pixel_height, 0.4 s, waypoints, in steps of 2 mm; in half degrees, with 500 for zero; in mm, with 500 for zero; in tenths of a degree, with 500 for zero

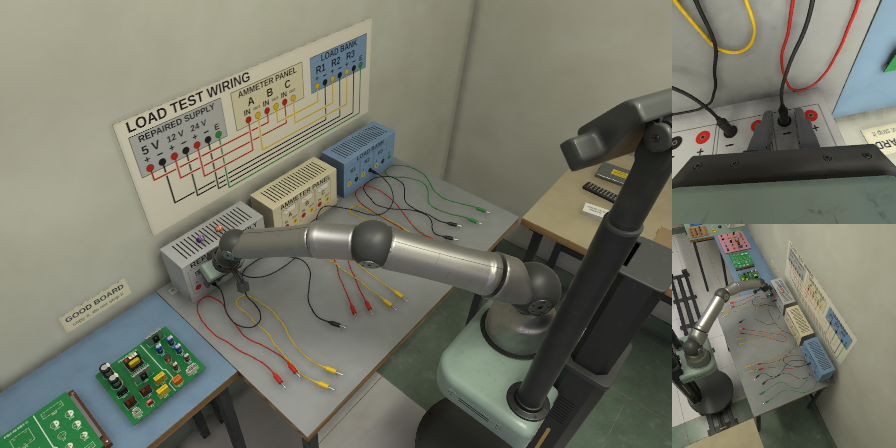R -350 1008 878, -45 86 25, -67 -14 -73, 26. Base. Camera 1868, -1 67 74, 100 1 0

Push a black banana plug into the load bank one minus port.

R224276448502471500500 B500500500
